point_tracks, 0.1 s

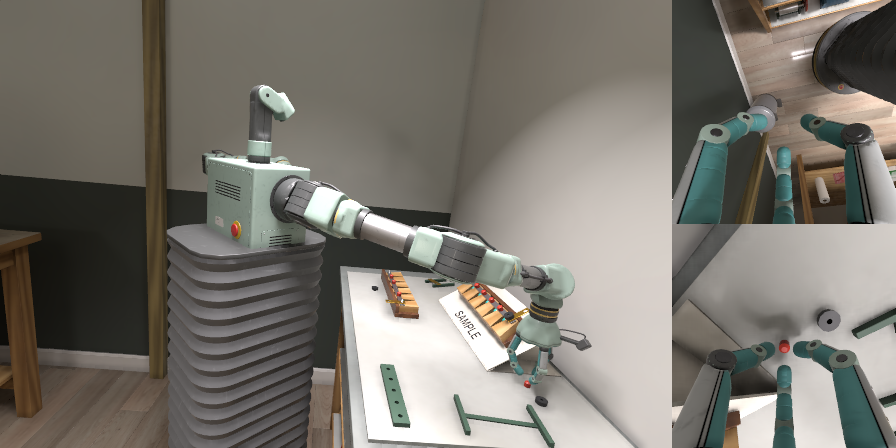R 474 365 895, -9 97 21, -92 0 -39, 25, tips 0 -20 147, 18 10 147, -18 11 146. L -248 -4 1576, -9 97 21, 32 23 -92, 44, tips 0 30 147, 26 -15 147, -26 -15 147. Base. Camera 547, 9 -97 -21
0: (538.9, 327.4, 0.869)
1: (535.3, 370.7, 0.904)
2: (522.2, 373.7, 0.886)
3: (0.000, -0.020, 0.147)
4: (0.018, 0.010, 0.147)
5: (-0.018, 0.011, 0.146)
10: (279.0, 194.4, 1.550)
11: (278.8, 223.7, 1.546)
12: (276.2, 220.3, 1.605)
13: (0.000, 0.030, 0.147)
14: (0.026, -0.015, 0.147)
15: (-0.026, -0.015, 0.147)
base: (0.000, 0.000, 0.000)

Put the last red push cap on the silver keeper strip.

0: (536.6, 335.0, 0.874)
1: (532.3, 378.1, 0.906)
2: (521.3, 380.8, 0.891)
3: (0.000, -0.016, 0.147)
4: (0.014, 0.008, 0.147)
5: (-0.014, 0.008, 0.146)
10: (279.0, 194.4, 1.550)
11: (278.9, 223.7, 1.546)
12: (276.2, 220.4, 1.605)
